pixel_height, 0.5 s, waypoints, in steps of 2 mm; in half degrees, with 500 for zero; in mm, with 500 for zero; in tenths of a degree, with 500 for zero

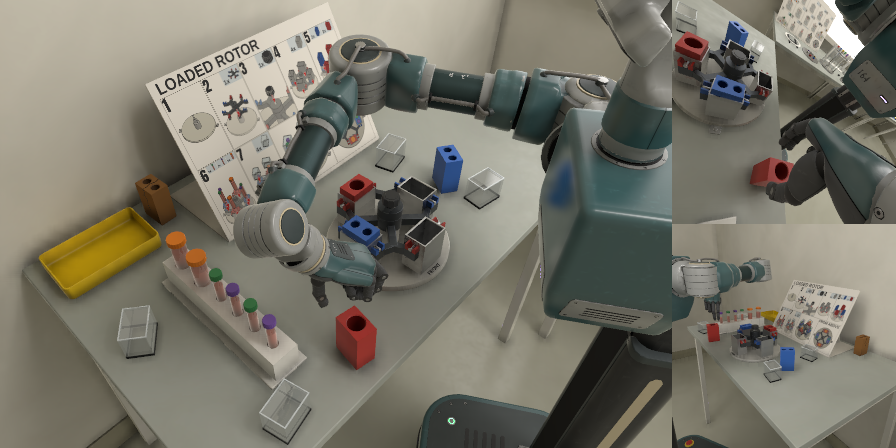R 8 668 513, 0 100 0, 94 0 34, 57, tips 15 10 125, 24 82 126, 7 83 125, -10 41 66, -22 39 60. Base. Camera 1583, -1 71 71, 100 1 0

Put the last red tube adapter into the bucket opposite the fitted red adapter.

R354310451500472500499t500500500i500500500m500500500r500500500l500500500 B500500500
